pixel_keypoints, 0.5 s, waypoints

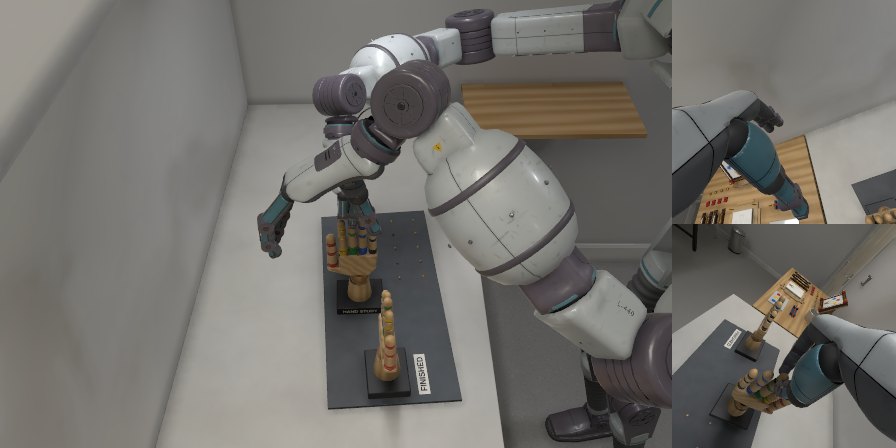R 32 -16 1357, 3 73 69, -3 69 -73, 1, tips 21 43 153, 24 74 155, 9 56 79. L -18 12 923, 5 72 69, 99 -13 6, 119, tips 22 14 152, 30 -130 154, 6 -130 154. Base. Camera 1215, -5 -72 -69

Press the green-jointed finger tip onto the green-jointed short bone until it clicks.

R512421501514484499514491503t502520493i503479493m500500500 L480415501 B500500500
